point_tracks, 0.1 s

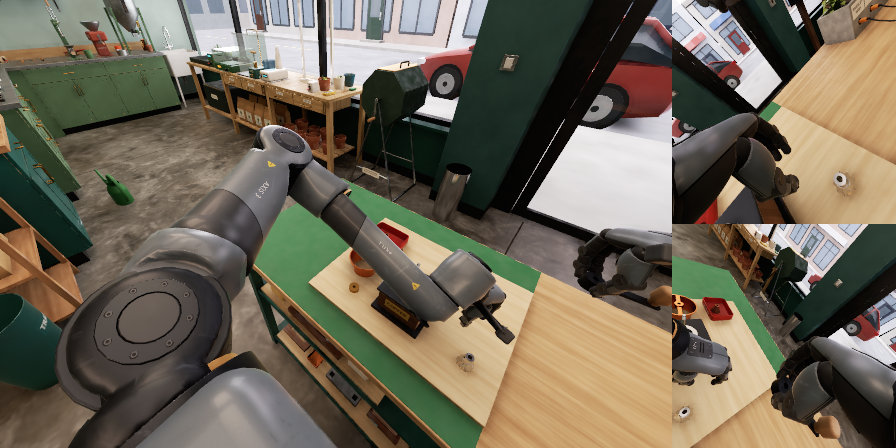R 415 93 400, 1 76 65, 26 -63 73, 17, tips 18 31 122, 25 66 123, 6 63 122, -14 43 57. L 304 204 552, 1 75 66, -87 33 -36, 31, tips 17 -23 124, 26 -70 125, 6 -71 125, -13 -40 66. Camera 1469, 0 -75 -66
0: (655.6, 224.3, 0.322)
1: (599.3, 290.2, 0.387)
2: (587.8, 271.8, 0.414)
3: (0.018, 0.031, 0.122)
4: (0.025, 0.066, 0.123)
5: (0.006, 0.063, 0.122)
6: (-0.014, 0.043, 0.057)
10: (494.6, 283.3, 0.472)
11: (464.5, 320.8, 0.542)
12: (480.0, 310.0, 0.561)
13: (0.017, -0.023, 0.124)
14: (0.026, -0.070, 0.125)
15: (0.006, -0.071, 0.125)
16: (-0.013, -0.040, 0.066)

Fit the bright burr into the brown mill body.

0: (656.1, 224.1, 0.321)
1: (597.3, 286.3, 0.392)
2: (590.4, 275.2, 0.408)
3: (0.023, 0.068, 0.103)
4: (0.023, 0.043, 0.114)
5: (0.006, 0.046, 0.114)
6: (-0.013, 0.043, 0.057)
10: (503.4, 307.9, 0.448)
11: (469.7, 343.3, 0.518)
12: (486.6, 332.6, 0.535)
